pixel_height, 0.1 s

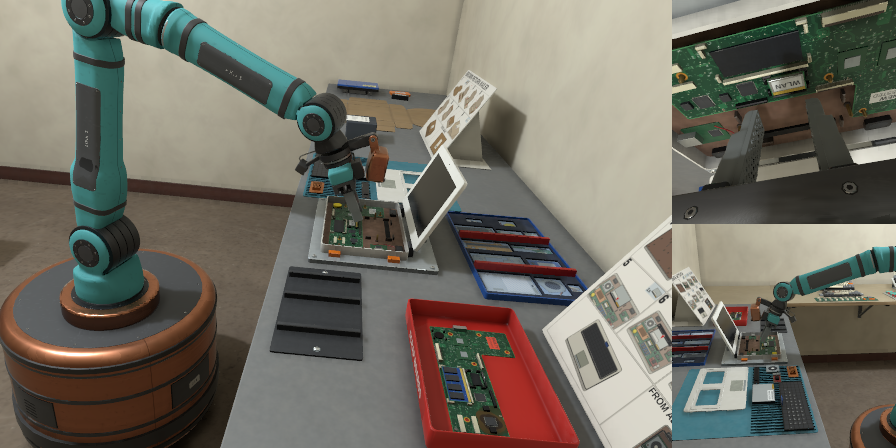R 87 438 1002, 42 91 -1, 4 0 100, 36. Camera 478, 4 43 90, 100 -9 0

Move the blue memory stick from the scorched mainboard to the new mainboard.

R364216052500500500500
